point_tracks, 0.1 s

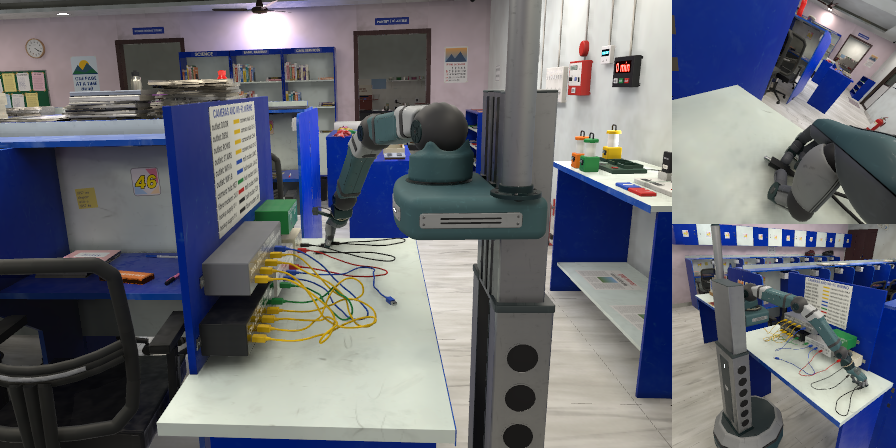R -33 83 1937, -22 95 24, 0 -24 97, 2, tips 18 34 106, 18 57 108, 6 44 69. Base. Camera 546, -3 -97 -24
0: (333.2, 214.3, 1.908)
1: (325.5, 247.6, 1.926)
2: (325.6, 245.9, 1.947)
3: (0.018, 0.034, 0.106)
4: (0.018, 0.057, 0.108)
5: (0.006, 0.044, 0.069)
base: (0.000, 0.000, 0.000)

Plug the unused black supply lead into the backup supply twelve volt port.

0: (337.9, 216.7, 1.901)
1: (324.5, 247.6, 1.928)
2: (325.6, 246.0, 1.947)
3: (0.018, 0.035, 0.105)
4: (0.019, 0.055, 0.107)
